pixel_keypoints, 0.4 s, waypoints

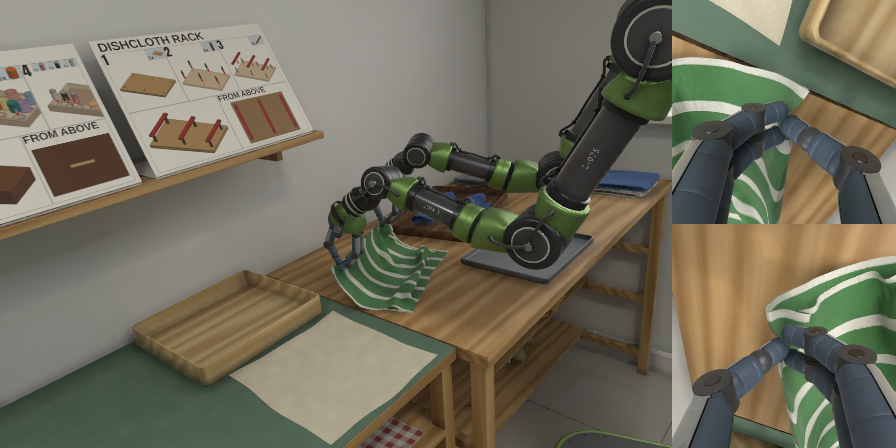R 137 -15 1502, -9 88 46, 86 30 -41, 0, tips 0 -5 146, 12 7 147, -12 6 148. L 15 91 1266, -10 89 44, -91 -26 32, 0, tips 0 6 145, 12 -5 147, -12 -6 146. Base. Camera 635, -12 -93 -35

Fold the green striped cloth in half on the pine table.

R554412486540466490547470491t500519490i500485493m500484493 L511462487496526490504531491t500485492i500512494m500513495 B500500500
